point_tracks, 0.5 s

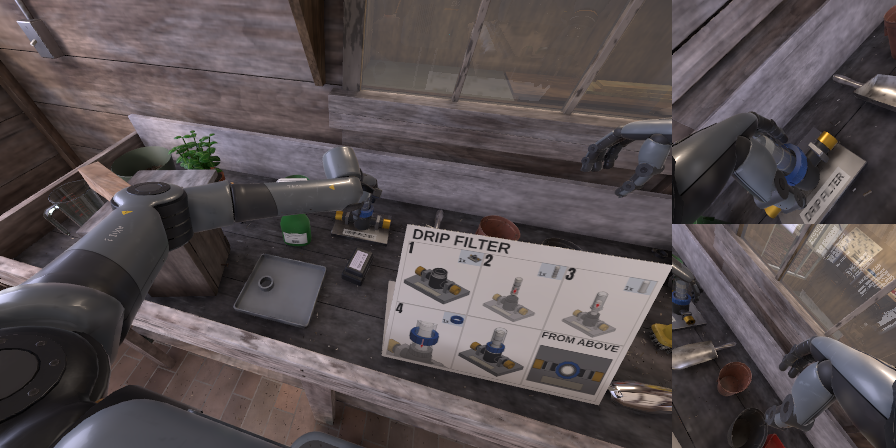R 501 -87 499, 0 67 74, -10 -73 67, 55, tips 17 11 124, 27 83 125, 6 83 125, -16 83 121. L 79 -51 782, 1 69 73, -50 63 -59, 72, tips 17 -2 124, 28 -91 125, 6 -90 125, -17 -91 121. Base. Head 16 47. Camera 629, 0 -68 -73
0: (665.7, 111.7, 0.411)
1: (623.9, 188.8, 0.474)
2: (592.3, 163.4, 0.525)
3: (0.017, 0.011, 0.124)
4: (0.027, 0.083, 0.125)
5: (0.006, 0.083, 0.125)
6: (-0.016, 0.083, 0.121)
10: (365.6, 170.9, 0.695)
11: (355.3, 215.2, 0.754)
12: (369.3, 196.2, 0.809)
13: (0.017, -0.002, 0.124)
14: (0.028, -0.091, 0.125)
15: (0.006, -0.090, 0.125)
16: (-0.017, -0.091, 0.121)
base: (0.000, 0.000, 0.000)
head: (0.279, 0.820)

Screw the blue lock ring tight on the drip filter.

0: (666.0, 111.7, 0.410)
1: (624.2, 188.9, 0.474)
2: (592.4, 163.4, 0.524)
4: (0.026, 0.083, 0.125)
10: (366.2, 170.7, 0.696)
11: (372.7, 214.6, 0.757)
12: (354.3, 196.0, 0.811)
14: (0.027, -0.091, 0.125)
15: (0.006, -0.091, 0.125)
16: (-0.016, -0.091, 0.121)
